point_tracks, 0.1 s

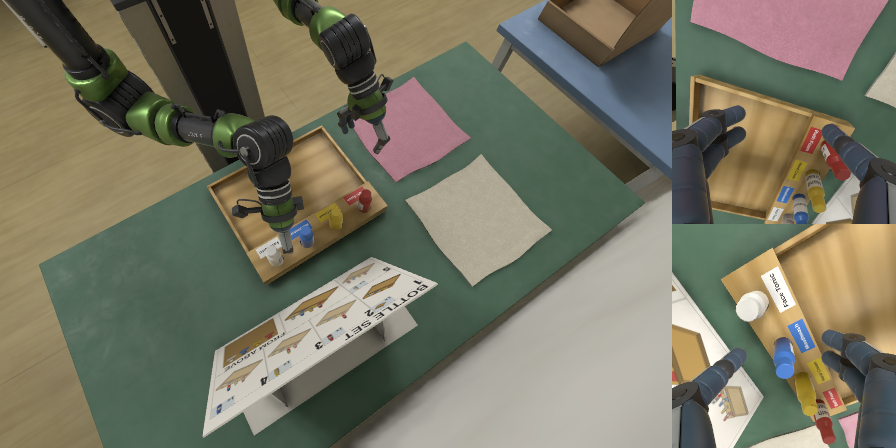R -109 10 765, -2 35 94, -20 -92 34, 74, tips 0 -46 145, 12 45 147, -12 45 147. L 64 -209 849, -1 38 93, 72 64 -25, 75, tips 0 47 145, 12 -45 147, -12 -45 147. Base. Camera 844, 1 -39 -92
0: (277.5, 205.4, 0.653)
1: (288.1, 248.0, 0.749)
2: (281.4, 207.9, 0.781)
3: (0.000, -0.046, 0.145)
4: (0.012, 0.045, 0.147)
5: (-0.012, 0.045, 0.147)
10: (366.3, 101.2, 0.738)
11: (376.4, 147.6, 0.837)
12: (347.0, 124.6, 0.861)
13: (0.000, 0.047, 0.145)
14: (0.012, -0.045, 0.147)
15: (-0.012, -0.045, 0.147)
base: (0.000, 0.000, 0.000)

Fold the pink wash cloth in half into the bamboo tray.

0: (262.6, 176.9, 0.667)
1: (278.4, 222.0, 0.763)
2: (265.6, 184.8, 0.795)
3: (0.000, -0.047, 0.145)
4: (0.012, 0.045, 0.146)
5: (-0.012, 0.046, 0.147)
10: (342.6, 103.1, 0.753)
11: (352.6, 150.5, 0.850)
12: (328.7, 124.3, 0.877)
14: (0.012, -0.046, 0.147)
15: (-0.012, -0.046, 0.147)
